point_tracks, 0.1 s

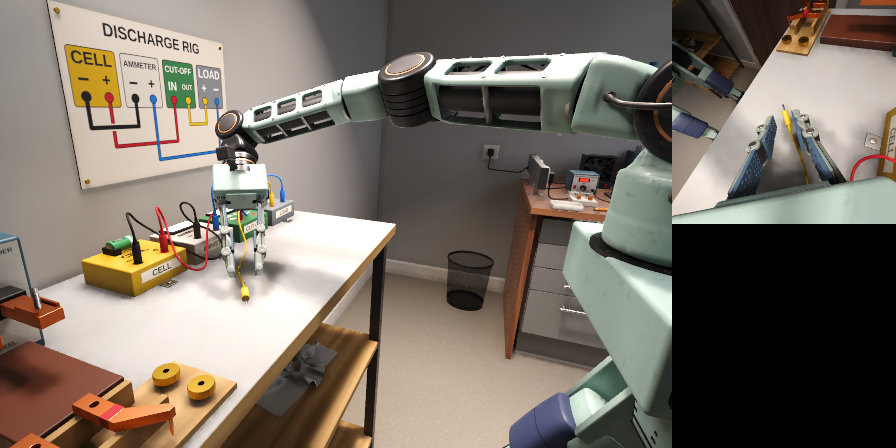R -152 64 621, 16 88 -45, -97 5 -24, 30. Base. Camera 298, 2 -96 -30
0: (240.6, 199.9, 0.674)
1: (259.1, 260.1, 0.627)
2: (228.2, 262.4, 0.615)
base: (0.000, 0.000, 0.000)

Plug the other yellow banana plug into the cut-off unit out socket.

0: (240.6, 202.7, 0.673)
1: (258.9, 263.5, 0.626)
2: (228.0, 265.7, 0.614)
